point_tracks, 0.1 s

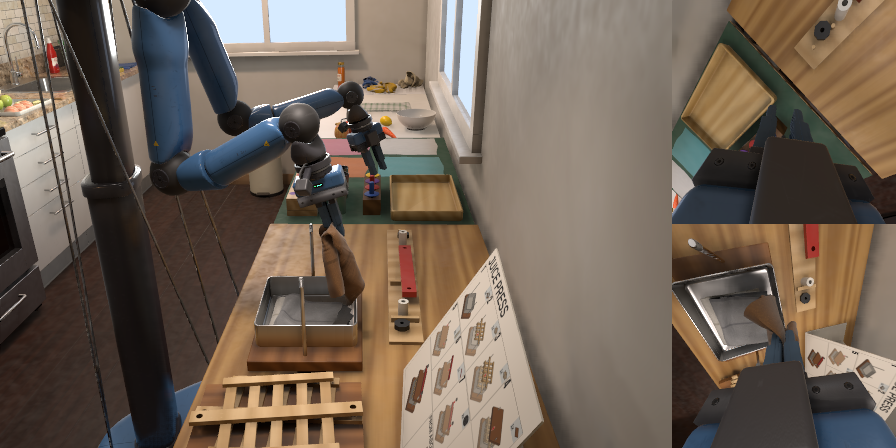R 0 13 1176, 30 88 37, 95 -27 -15, 7. L 120 -162 1727, 36 86 36, -82 48 -31, 23. Base. Camera 709, -3 -92 -40
0: (316.0, 174.1, 1.132)
1: (328.7, 231.6, 1.178)
2: (341.7, 228.0, 1.174)
10: (362.1, 128.7, 1.684)
11: (370.6, 170.2, 1.720)
12: (382.5, 163.5, 1.734)
base: (0.000, 0.000, 0.000)

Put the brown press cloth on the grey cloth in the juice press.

0: (315.1, 175.8, 1.133)
1: (327.1, 233.1, 1.180)
2: (340.1, 229.7, 1.176)
10: (362.1, 128.6, 1.684)
11: (370.5, 170.1, 1.720)
12: (382.4, 163.4, 1.734)
